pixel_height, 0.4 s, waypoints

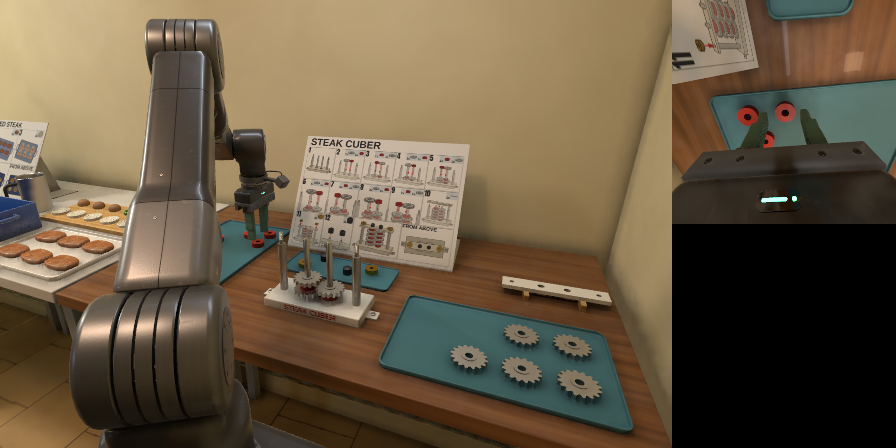R -206 398 961, 0 100 0, -39 0 -92, 46. Base. Camera 443, 0 37 93, 100 1 0

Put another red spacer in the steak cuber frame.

R257239020 B500500500
